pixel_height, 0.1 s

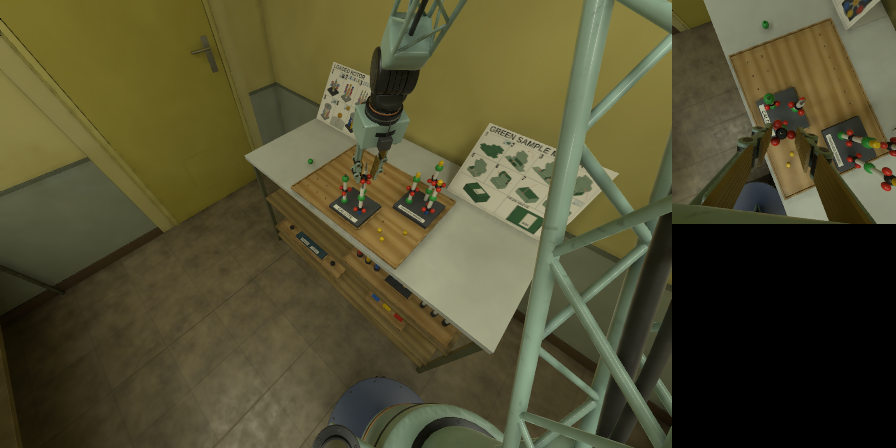R 101 545 617, -5 98 18, 96 0 27, 45. Base. Camera 784, 0 80 60, 100 0 0

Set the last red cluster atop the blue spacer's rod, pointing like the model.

R365174234500500500496 B500500500
